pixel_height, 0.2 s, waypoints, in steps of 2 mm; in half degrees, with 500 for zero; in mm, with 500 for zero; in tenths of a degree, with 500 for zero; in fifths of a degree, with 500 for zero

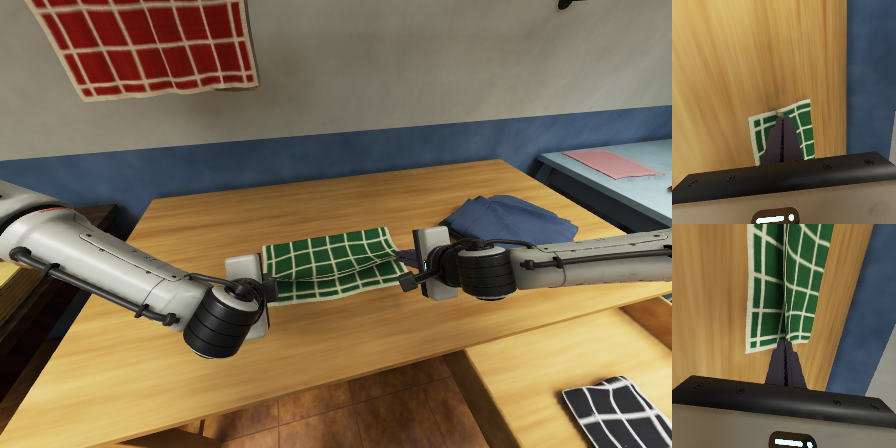R 164 434 362, -15 71 69, -14 -71 69, 2. L -165 434 293, -15 71 69, -15 -70 70, 2. Base. Head 0 42. Camera 1286, 0 67 74, 100 0 0

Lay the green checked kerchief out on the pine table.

R402261420500500500499 L263286420500500500498 B500500500
